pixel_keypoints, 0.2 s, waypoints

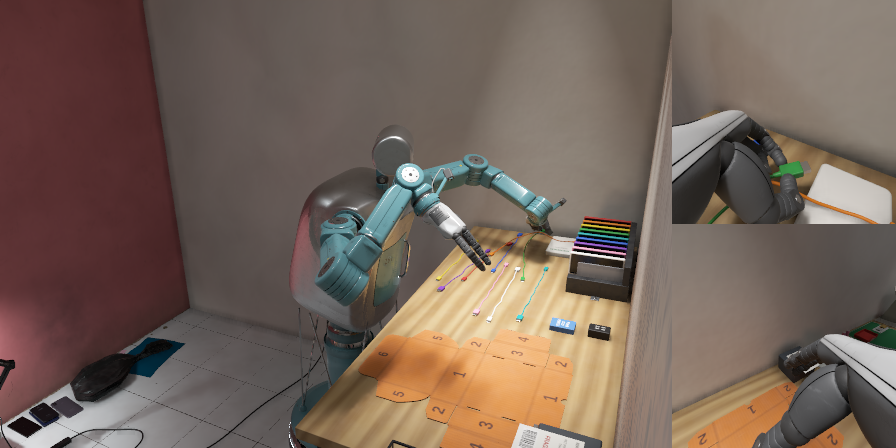R 314 63 1231, 65 69 31, 9 33 -94, 96, tips 15 -12 123, 21 106 124, 4 106 125. L 779 32 2036, 61 64 47, 37 30 -88, 4, tips 18 -33 106, 18 -60 108, 7 -44 67. Base. Camera 804, -5 -94 -34

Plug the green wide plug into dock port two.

R606485500629526500646556500t500500500i500500500m500500500 L693479503711514495709513491t500499498i501504498m500500499 B500500500
